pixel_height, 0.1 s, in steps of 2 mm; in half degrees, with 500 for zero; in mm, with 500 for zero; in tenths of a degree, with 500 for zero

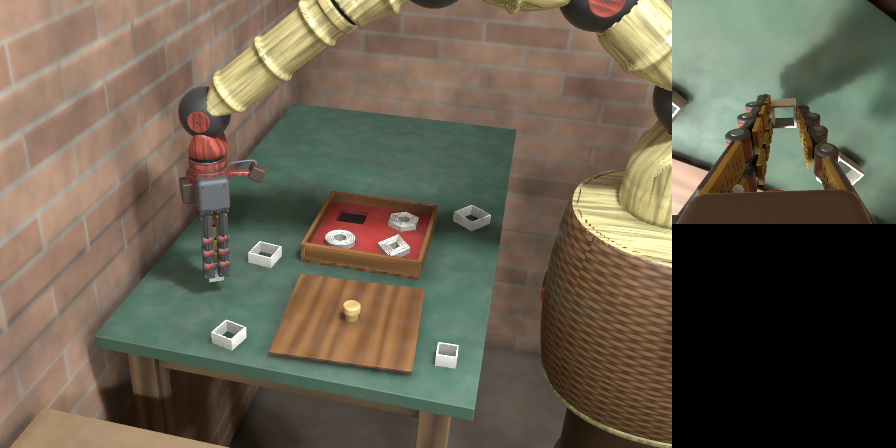R -195 741 1156, 0 100 0, -31 0 95, 25. Base. Camera 1601, 1 50 87, 100 -2 0

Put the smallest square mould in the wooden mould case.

R227239445500508500492 B500500500
